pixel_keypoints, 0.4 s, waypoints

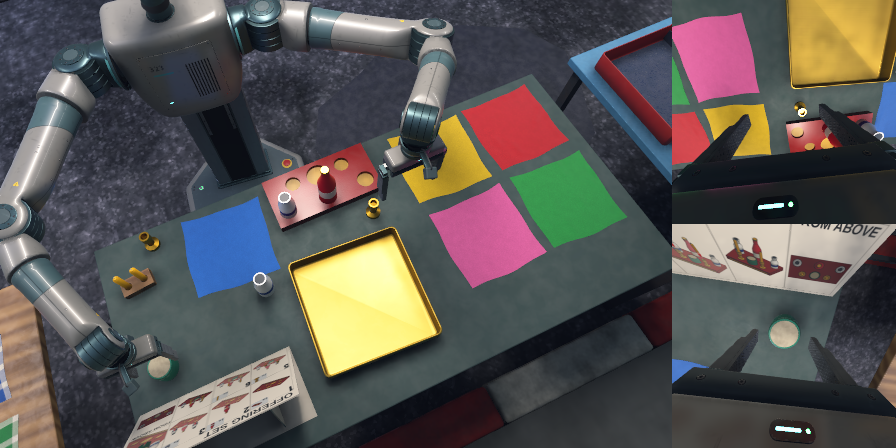R -462 355 1162, 5 40 91, -91 39 -12, 94. L 179 -100 1149, 4 40 92, -91 39 -13, 128. Base. Camera 1274, -4 -40 -92

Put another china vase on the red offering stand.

R297697500 L571407499547456502585432497
